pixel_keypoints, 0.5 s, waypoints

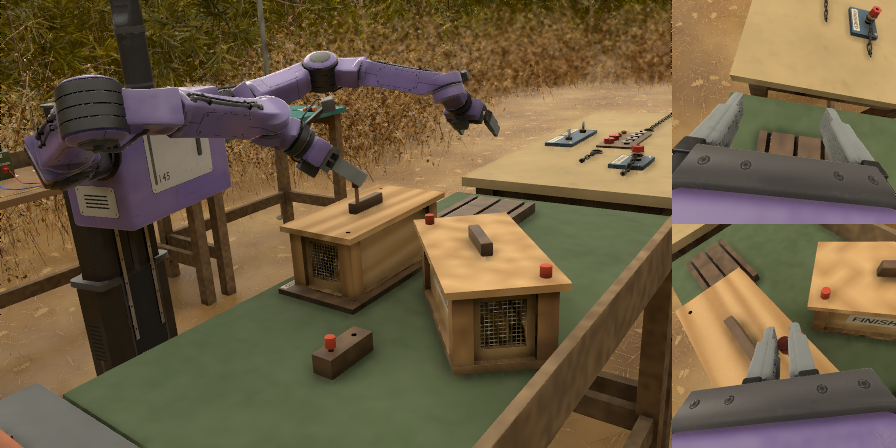R 40 -93 1200, 79 45 41, 32 26 -91, 16. L 390 -259 1671, 55 38 75, 77 14 -63, 92. Base. Camera 528, -8 -95 -31

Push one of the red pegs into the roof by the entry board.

R489362628521399635527401652 L623324500 B500500500
